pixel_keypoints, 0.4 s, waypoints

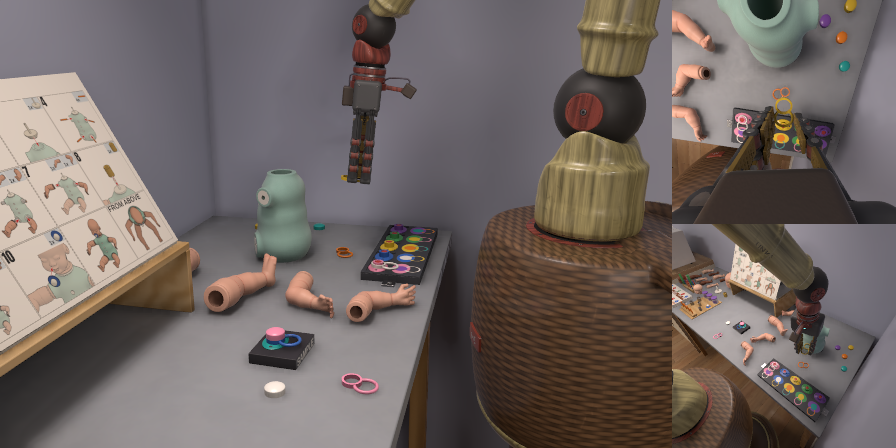R 47 -107 1256, -9 95 29, 5 -28 96, 32. Base. Camera 437, -1 -96 -29

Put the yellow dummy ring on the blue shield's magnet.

R562402467553496471556488467 B500500500
